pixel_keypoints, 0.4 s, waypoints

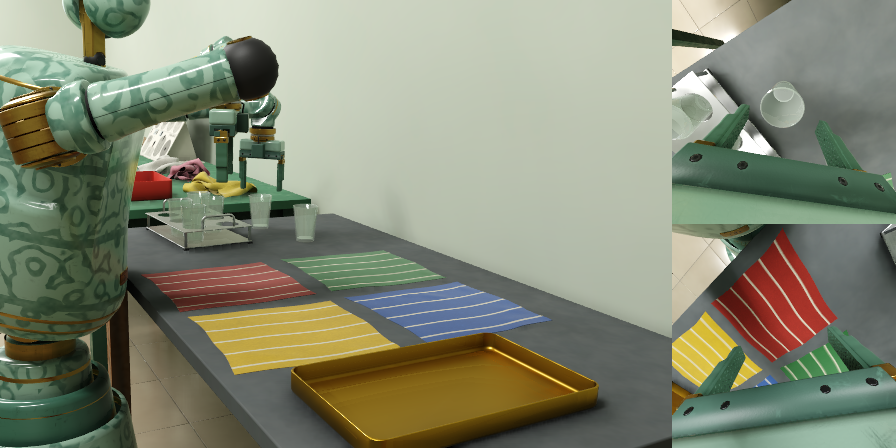R -214 -100 1392, -3 98 20, -6 -20 98, 110. L -198 -102 1916, -5 98 19, 98 8 -18, 88. Base. Camera 400, 3 -98 -20

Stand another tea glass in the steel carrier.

R389327500 L424411506442480506404475506
